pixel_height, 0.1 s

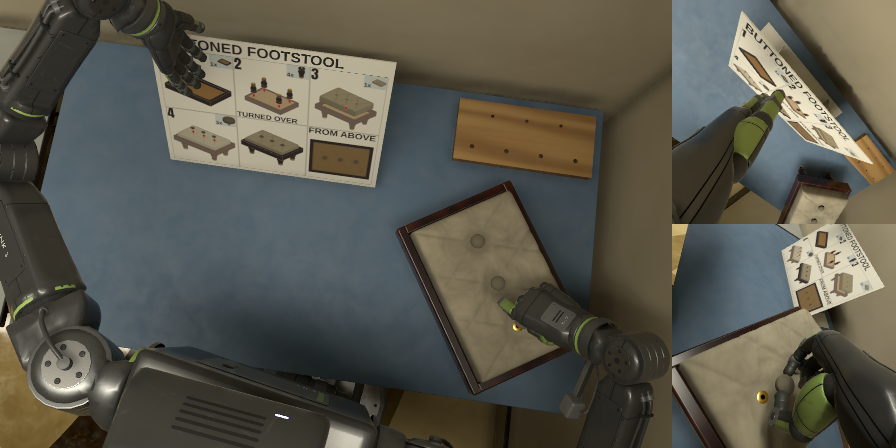R 307 1041 26, 0 100 -2, -77 1 64, 10, tips 17 29 106, 17 64 108, 6 45 63, -10 43 56, -22 42 51. L -149 845 405, 88 46 -15, 44 -89 -13, 30, tips 55 -104 75, 27 -144 97, 4 -154 102, -18 -145 98, -40 -123 85. Base. Camera 1236, 0 98 18, 100 0 0

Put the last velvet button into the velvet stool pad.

R521321194500500500490t500506496i502491496m500500500r500500500l500500500 L231052391500500500501t500500500i500500500r500500500 B500500500
